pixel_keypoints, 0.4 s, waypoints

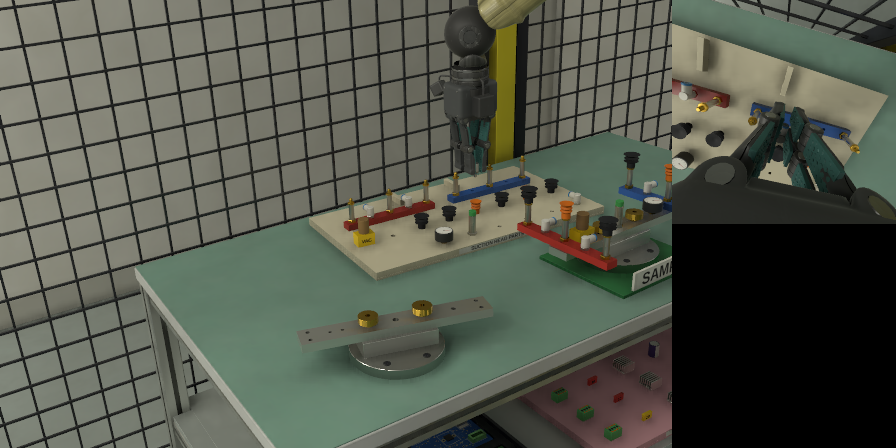R 244 -114 1422, 7 91 41, 89 -24 38, 10. Base. Camera 570, -7 -91 -41

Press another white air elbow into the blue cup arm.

R630322506626419508634416505 B500500500
